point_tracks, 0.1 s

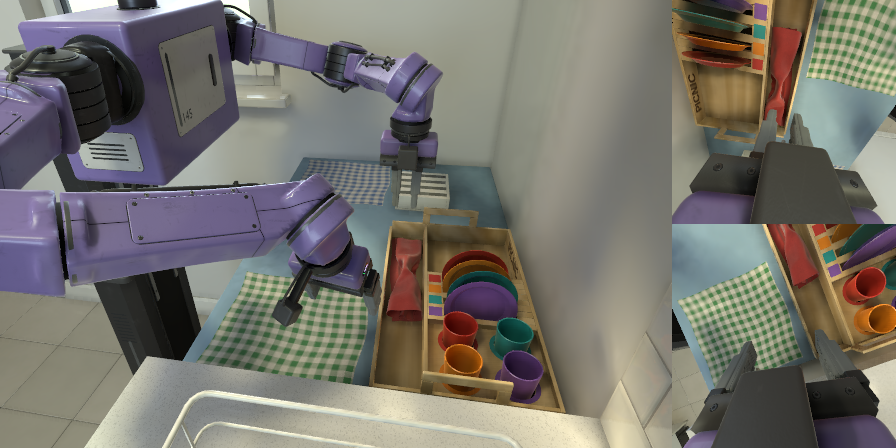R 11 106 629, 18 55 82, 92 19 -33, 85. L 128 -48 789, 2 84 54, -98 -8 17, 22. Base. Camera 1405, -2 -84 -54
0: (326.3, 255.1, 0.531)
1: (310.5, 286.1, 0.646)
2: (376.4, 303.4, 0.611)
10: (408.7, 135.4, 0.724)
11: (392.5, 196.1, 0.792)
12: (415.5, 197.8, 0.785)
base: (0.000, 0.000, 0.000)

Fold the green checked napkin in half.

0: (322.2, 255.3, 0.534)
1: (307.5, 289.1, 0.647)
2: (369.5, 304.8, 0.615)
10: (401.2, 139.5, 0.727)
11: (385.8, 199.7, 0.795)
12: (408.6, 201.4, 0.788)
